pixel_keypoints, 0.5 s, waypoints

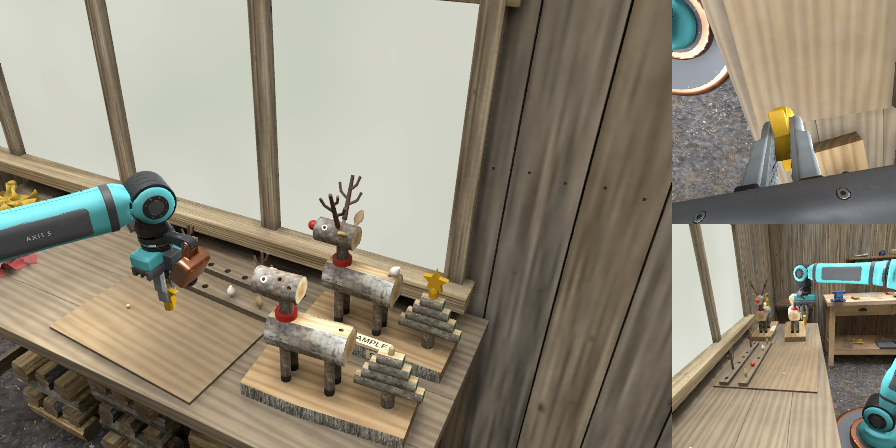R -350 143 1177, 0 86 51, 47 -45 76, 12. Base. Camera 930, 1 -86 -50

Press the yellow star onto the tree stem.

R403543384406629392413619387 B500500500
